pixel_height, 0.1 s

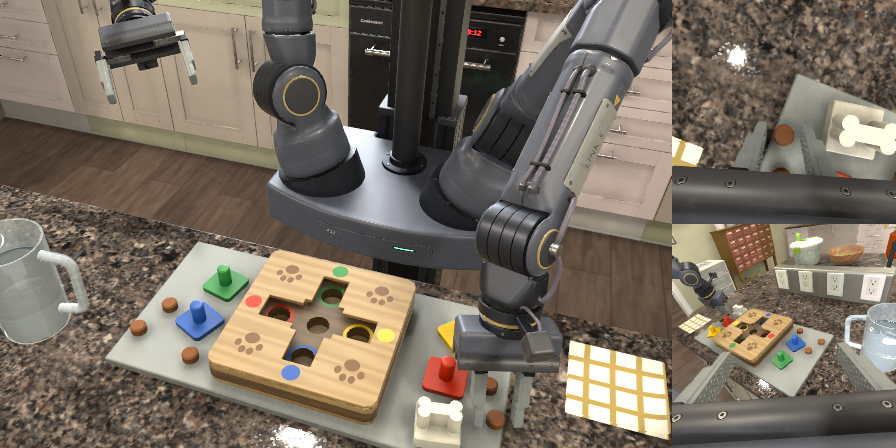R -276 406 831, 33 34 -88, -94 10 -32, 110. L 188 630 416, -1 94 -33, -100 0 4, 36. Camera 662, 0 63 78, 100 1 0

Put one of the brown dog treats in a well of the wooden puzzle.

R151083256500500500500 L496413032500500500464
